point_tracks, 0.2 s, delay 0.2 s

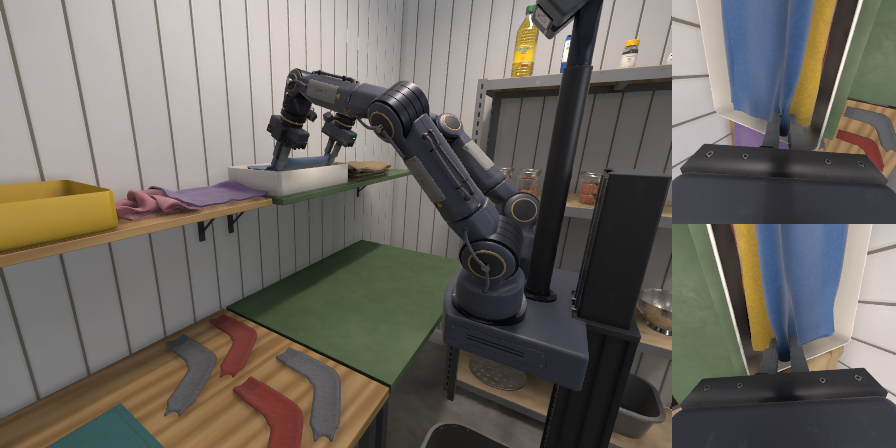R -26 -227 1116, -38 79 48, -74 -58 36, 15. L -166 -173 917, -38 79 48, 74 57 -36, 10. Base. Camera 585, 1 -96 -27
0: (341.1, 125.4, 1.058)
1: (331.3, 160.1, 1.109)
2: (324.0, 155.1, 1.122)
10: (289.9, 122.9, 0.859)
11: (280.5, 165.1, 0.912)
12: (273.4, 159.7, 0.923)
base: (0.000, 0.000, 0.000)

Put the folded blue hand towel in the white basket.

0: (340.9, 124.8, 1.057)
1: (332.3, 160.5, 1.106)
2: (322.6, 153.7, 1.123)
10: (289.9, 122.3, 0.859)
11: (282.6, 166.1, 0.908)
12: (271.3, 157.6, 0.925)
